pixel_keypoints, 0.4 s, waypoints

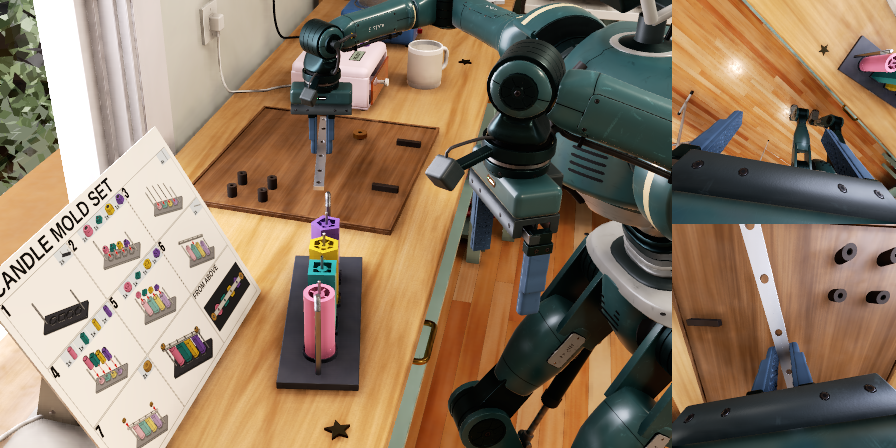R -27 -147 1634, -1 86 51, -100 -2 2, 17. L 174 46 899, 0 86 51, -25 -50 83, 110. Base. Camera 786, 0 -86 -51

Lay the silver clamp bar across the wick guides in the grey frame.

R485252432493349434477348434 L678412500 B500500500
